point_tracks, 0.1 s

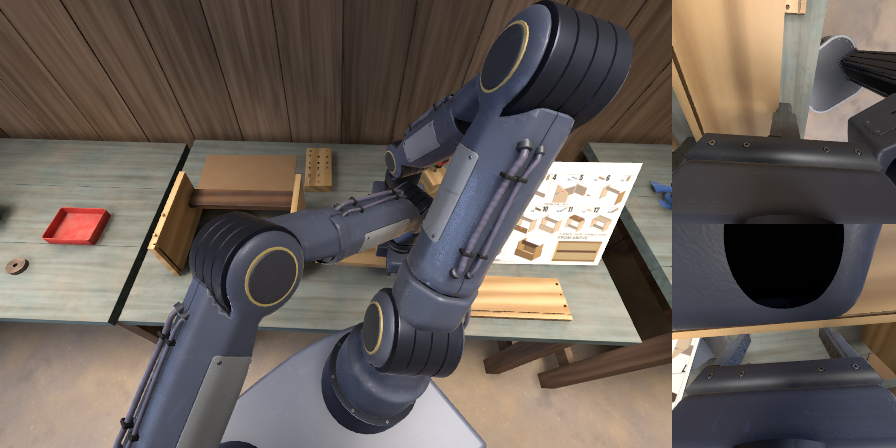R 136 -11 786, 0 52 86, -100 -7 4, 100. L 126 104 720, -2 59 81, -9 80 -59, 0. Base. Head -38 56. Camera 832, 0 -56 -83
0: (398.1, 189.2, 0.684)
1: (414.2, 220.3, 0.784)
2: (365.7, 216.9, 0.789)
10: (400.0, 239.7, 0.623)
11: (390.5, 272.6, 0.714)
12: (390.4, 264.8, 0.726)
base: (0.000, 0.000, 0.000)
head: (-0.655, 0.977)

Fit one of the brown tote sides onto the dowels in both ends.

0: (397.0, 191.5, 0.679)
1: (413.4, 224.6, 0.776)
2: (364.5, 220.9, 0.781)
10: (398.1, 233.4, 0.621)
11: (389.2, 265.2, 0.715)
12: (389.1, 257.4, 0.726)
head: (-0.653, 0.977)
